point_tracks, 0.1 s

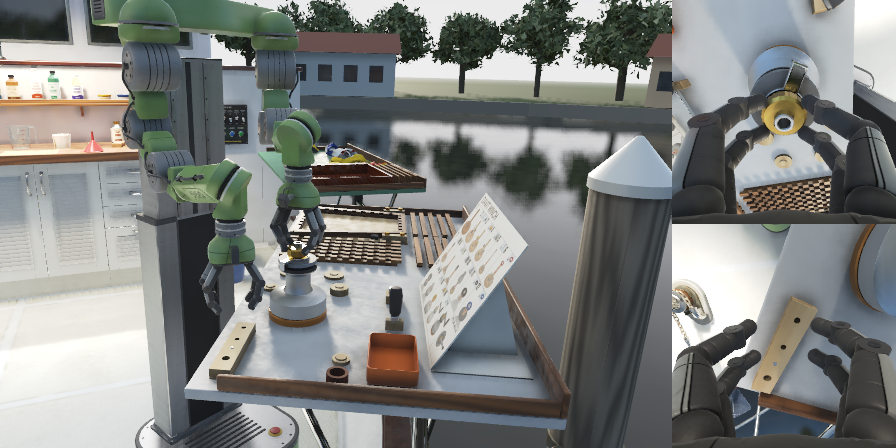R -213 162 1089, -2 96 28, 94 -8 32, 53, tips 18 -34 147, 18 34 147, -18 34 146, -18 -34 147. L -85 48 1184, -2 96 28, -94 -12 33, 32, tips 19 24 146, 18 -24 146, -18 -23 146, -18 23 146. Base. Camera 549, 2 -96 -28
0: (230.5, 246.2, 1.055)
1: (214.9, 303.1, 1.077)
2: (250.0, 298.7, 1.101)
3: (0.018, -0.034, 0.147)
4: (0.018, 0.034, 0.147)
5: (-0.018, 0.034, 0.146)
6: (-0.018, -0.034, 0.147)
10: (297.4, 192.5, 1.151)
11: (286.8, 242.8, 1.193)
12: (307.8, 245.9, 1.176)
13: (0.019, 0.024, 0.146)
14: (0.018, -0.024, 0.146)
15: (-0.018, -0.023, 0.146)
16: (-0.018, 0.023, 0.146)
base: (0.000, 0.000, 0.000)

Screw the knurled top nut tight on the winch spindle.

0: (230.5, 246.1, 1.055)
1: (214.7, 303.0, 1.077)
2: (250.1, 298.7, 1.101)
6: (-0.018, -0.035, 0.146)
10: (297.3, 192.4, 1.151)
11: (284.7, 243.9, 1.184)
12: (309.6, 244.5, 1.185)
13: (0.019, 0.027, 0.146)
14: (0.018, -0.026, 0.146)
15: (-0.018, -0.026, 0.146)
16: (-0.018, 0.026, 0.146)
